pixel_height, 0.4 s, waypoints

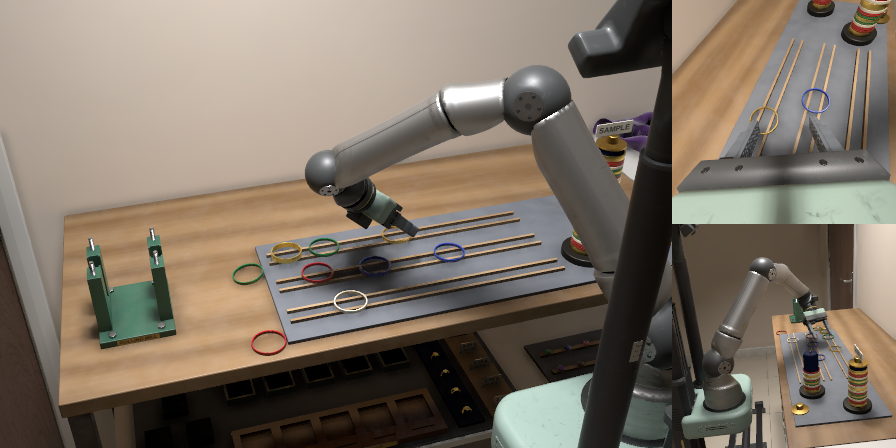R 99 770 1227, 56 71 43, 61 -1 -79, 72. Camera 856, -1 53 85, 100 2 0

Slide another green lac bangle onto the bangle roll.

R321225068501484500499
